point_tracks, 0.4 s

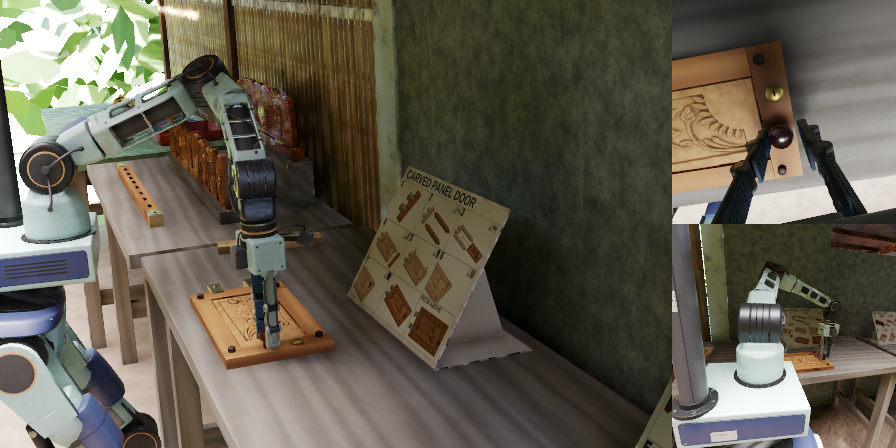R -122 191 1721, 6 96 27, 40 23 -89, 40. Base. Camera 686, -5 -96 -26
0: (261.1, 266.3, 1.689)
1: (261.1, 324.6, 1.748)
2: (272.4, 335.4, 1.695)
base: (0.000, 0.000, 0.000)

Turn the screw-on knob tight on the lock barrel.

0: (260.9, 266.5, 1.689)
1: (250.7, 329.3, 1.730)
2: (282.1, 331.0, 1.713)
